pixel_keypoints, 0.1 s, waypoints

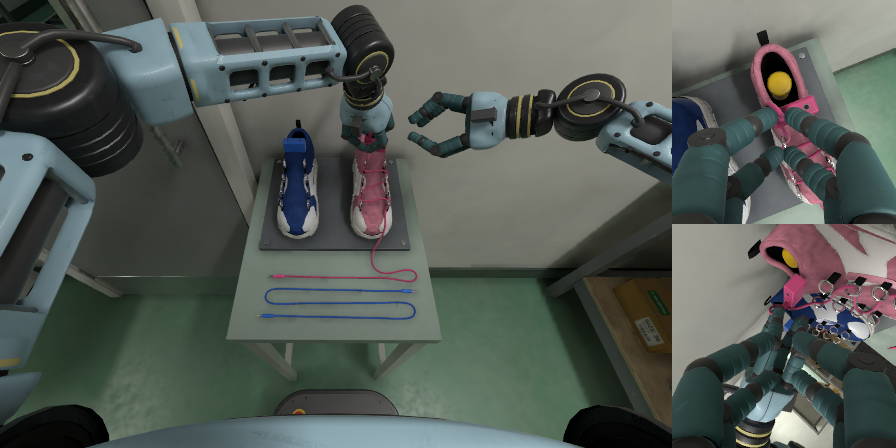R 148 -167 500, -81 -8 58, 0 99 13, 13, tips 19 -14 131, 19 14 131, -19 14 131, -19 -14 131. L 65 -170 564, 16 21 96, 93 31 -22, 4, tips 19 8 132, 19 -12 132, -19 -7 132, -19 7 132. Base. Head 0 55. Camera 1370, 0 -56 -83

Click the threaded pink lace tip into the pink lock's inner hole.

R660344501583345501582370500t500500500i500500500m500499500r500500500 L528314498535373500527369497t499499499i500503499m500506498r500493498 B500500500 E500499
